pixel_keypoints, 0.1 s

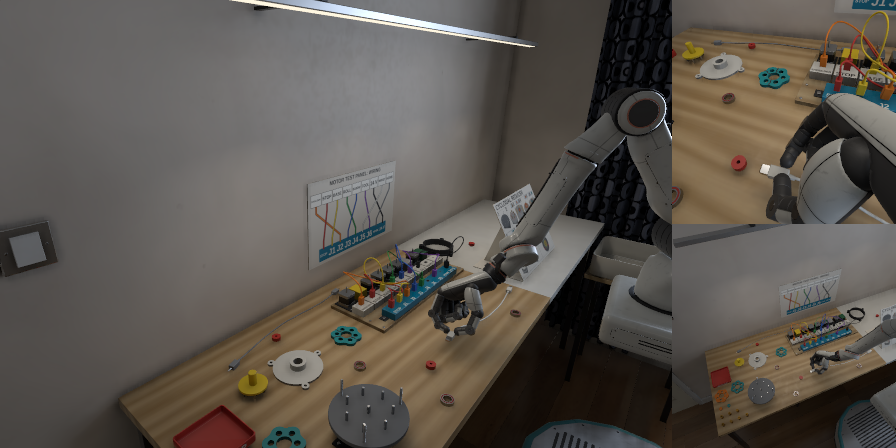R 309 299 1094, -24 94 -24, -80 -5 60, 2, tips 24 49 155, 26 81 157, 9 64 89, -14 61 80, -31 60 72. Base. Camera 717, 1 -94 -35

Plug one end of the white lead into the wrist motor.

R621586496618652497613651491t501506497i501493496m500499500r499500500l501500500
